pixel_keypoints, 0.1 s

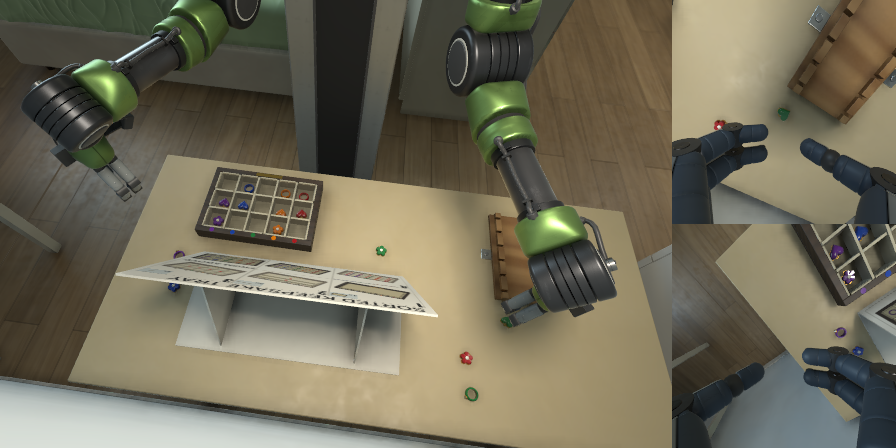R -409 -76 701, -3 48 88, 77 57 -28, 36, tips 0 -28 130, 12 26 131, -12 26 131. L 343 152 661, -4 48 88, 94 -28 19, 30, tips 0 24 129, 12 -23 131, -12 -23 130. Base. Camera 730, 3 -48 -88

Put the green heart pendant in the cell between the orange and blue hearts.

R249377505t500500500i500500500m500500500 L728594505702620505676635503t500500500i500501500m500500500 B500500500
